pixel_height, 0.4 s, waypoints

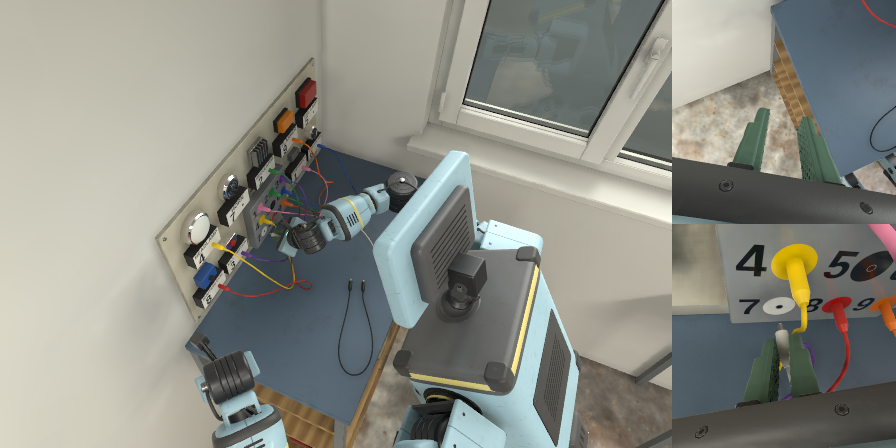R -169 1193 909, -54 65 53, 38 -38 85, 11. L -214 968 371, -22 91 35, 86 0 51, 28. Base. Camera 1279, 1 78 63, 100 -1 0

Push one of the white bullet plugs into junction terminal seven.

R275234085500502499489 L226375311 B500500500
